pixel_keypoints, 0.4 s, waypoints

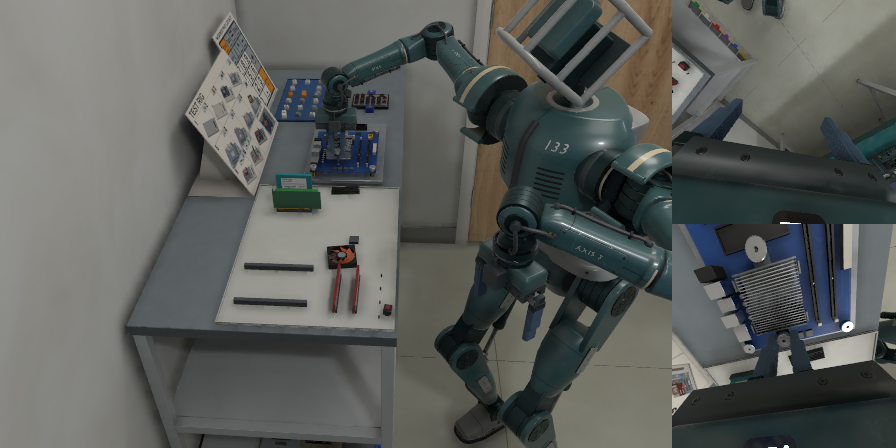R 5 -215 1859, 4 79 61, 99 4 -12, 18. L 283 145 1098, 4 79 62, 50 52 -70, 110. Base. Camera 1916, -4 -79 -62

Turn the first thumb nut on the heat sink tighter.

R499330500491386501509386499 B500500500
